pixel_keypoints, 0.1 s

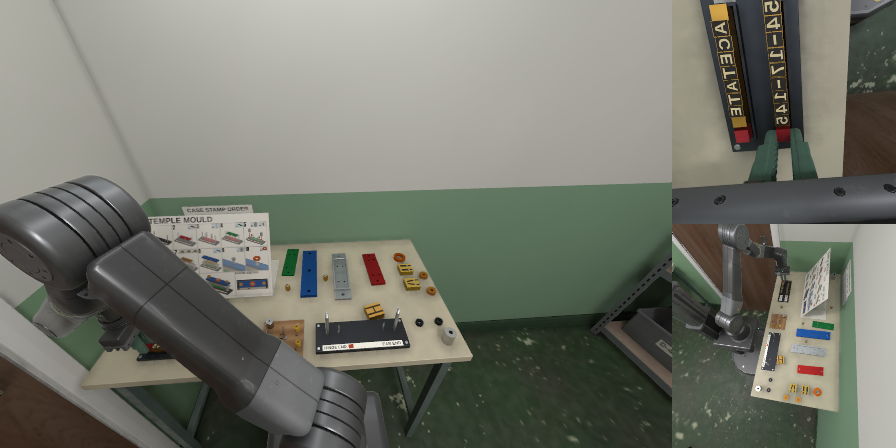R -521 332 650, 0 83 56, 8 56 -83, 13. Base. Camera 678, 0 -83 -56

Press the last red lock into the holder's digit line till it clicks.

R289642506313676498309687514 B500500500
